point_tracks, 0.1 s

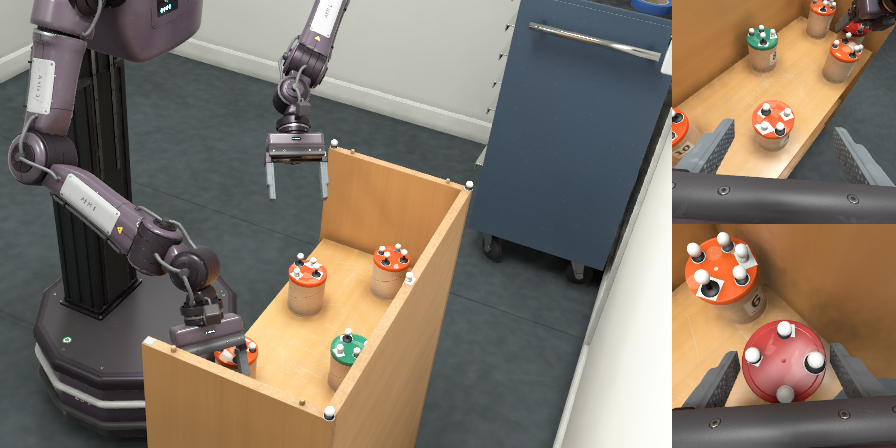R -193 276 1346, 17 98 9, -90 19 -40, 85. L -73 -59 1614, 8 96 -26, -98 3 -20, 92. Camera 1109, 9 -81 -58
0: (203.7, 320.8, 1.335)
1: (247.1, 383.8, 1.367)
2: (185.7, 401.1, 1.324)
10: (293.2, 135.8, 1.645)
11: (269.1, 193.7, 1.603)
12: (325.6, 192.4, 1.626)

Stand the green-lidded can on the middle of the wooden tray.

0: (203.8, 318.4, 1.334)
1: (247.2, 381.4, 1.366)
2: (185.7, 398.7, 1.324)
10: (293.2, 135.8, 1.645)
11: (269.1, 193.8, 1.603)
12: (325.6, 192.5, 1.626)
